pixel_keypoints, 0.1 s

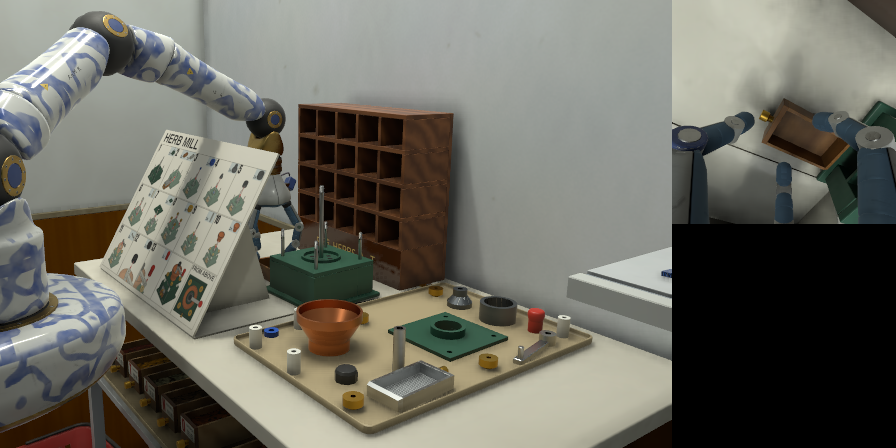R -134 48 1298, -1 97 22, 56 19 -80, 68, tips 0 -42 146, 36 21 147, -36 21 147. Base. Camera 1219, 1 -97 -23

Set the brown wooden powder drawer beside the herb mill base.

R430445500419528501443544498t500499500i502501500m498501500
